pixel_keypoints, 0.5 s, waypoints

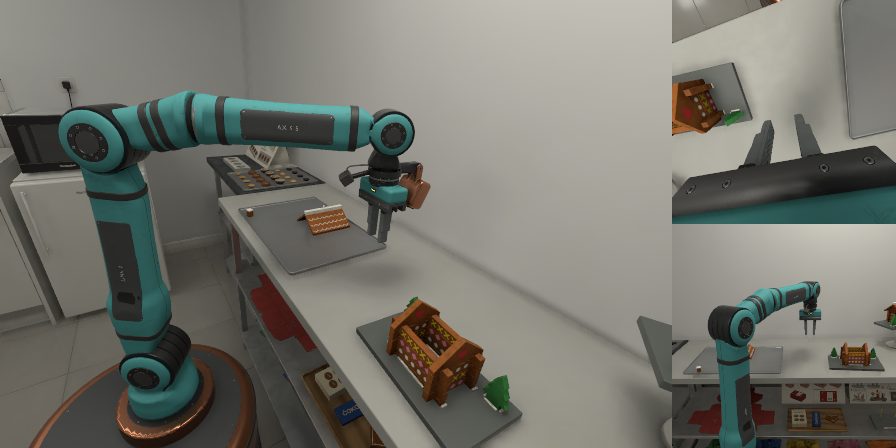R 94 22 690, -5 91 42, -47 -39 79, 30. Camera 473, 5 -91 -42

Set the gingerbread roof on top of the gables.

R508409763510474754502465741
